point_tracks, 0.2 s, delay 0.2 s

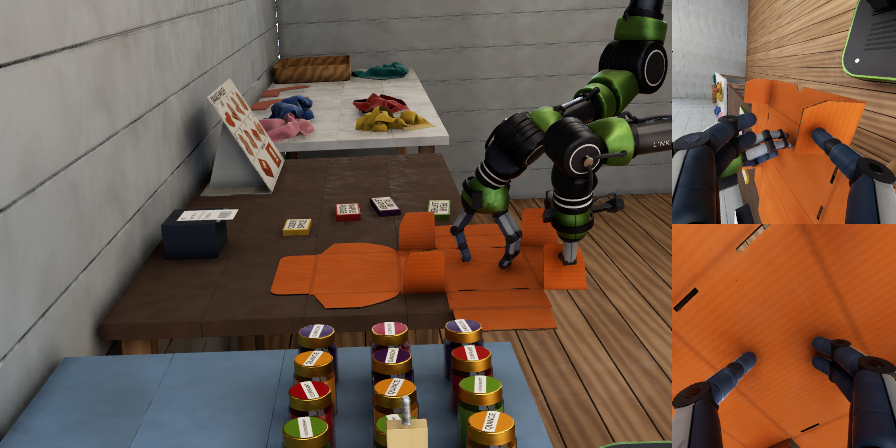R 279 60 1681, 5 96 27, 84 10 -53, 61, tips 0 -39 145, 12 39 147, -12 38 147. L 384 15 1546, 10 28 96, 8 96 -28, 60, tips 0 39 145, 12 -38 147, -12 -38 147. Base. Camera 1326, -5 -96 -27
0: (484.1, 192.6, 1.649)
1: (464.8, 252.7, 1.702)
2: (505.2, 257.8, 1.659)
3: (0.000, -0.039, 0.145)
4: (0.012, 0.039, 0.147)
5: (-0.012, 0.038, 0.147)
10: (569.7, 211.8, 1.431)
11: (562.7, 254.5, 1.534)
12: (555.5, 209.7, 1.557)
13: (0.000, 0.039, 0.145)
14: (0.012, -0.038, 0.147)
15: (-0.012, -0.038, 0.147)
base: (0.000, 0.000, 0.000)

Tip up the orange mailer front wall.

0: (484.3, 198.9, 1.654)
1: (464.8, 258.7, 1.708)
2: (506.8, 263.8, 1.663)
3: (0.000, -0.042, 0.146)
5: (-0.012, 0.038, 0.148)
10: (599.6, 228.2, 1.420)
11: (595.2, 269.2, 1.522)
12: (584.4, 224.7, 1.545)
